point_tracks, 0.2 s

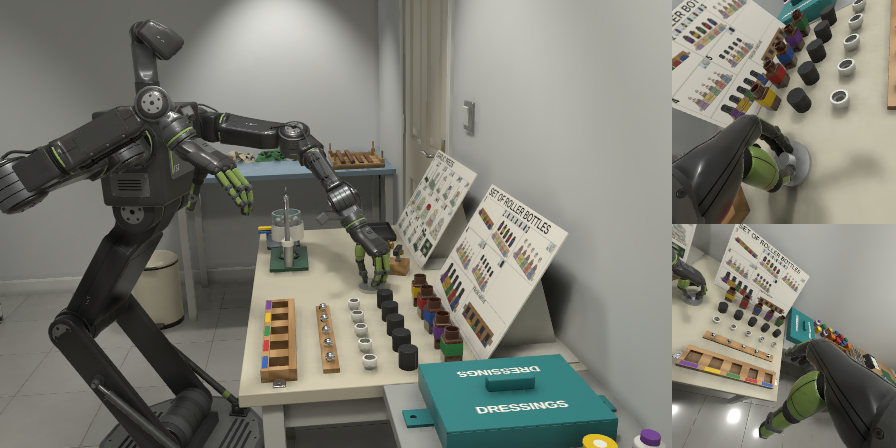R -227 -35 1179, 3 96 28, 98 3 -18, 96, tips 15 -12 123, 21 106 124, 4 106 125, -13 107 122, -28 104 102. L 90 144 1556, 3 96 28, -76 -16 63, 16, tips 15 -31 124, 24 -61 125, 6 -63 125, -10 -40 65, -21 -39 59. Base. Camera 597, -3 -96 -28
0: (213.4, 143.8, 1.145)
1: (190.5, 204.6, 1.190)
2: (247.0, 205.9, 1.168)
3: (0.015, -0.012, 0.123)
4: (0.021, 0.106, 0.124)
5: (0.004, 0.106, 0.125)
6: (-0.013, 0.107, 0.122)
7: (-0.028, 0.104, 0.102)
10: (369.6, 234.3, 1.523)
11: (364.6, 277.5, 1.567)
12: (375.7, 280.5, 1.545)
13: (0.015, -0.031, 0.124)
14: (0.024, -0.061, 0.125)
15: (0.006, -0.063, 0.125)
16: (-0.010, -0.040, 0.065)
17: (-0.021, -0.039, 0.059)
base: (0.000, 0.000, 0.000)

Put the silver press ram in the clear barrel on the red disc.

0: (213.4, 143.8, 1.145)
1: (190.5, 204.7, 1.190)
2: (247.0, 205.9, 1.168)
10: (369.5, 228.7, 1.519)
11: (366.8, 272.7, 1.559)
12: (373.2, 274.4, 1.546)
13: (0.016, -0.037, 0.122)
14: (0.024, -0.059, 0.125)
15: (0.006, -0.059, 0.124)
16: (-0.010, -0.040, 0.063)
17: (-0.020, -0.039, 0.056)
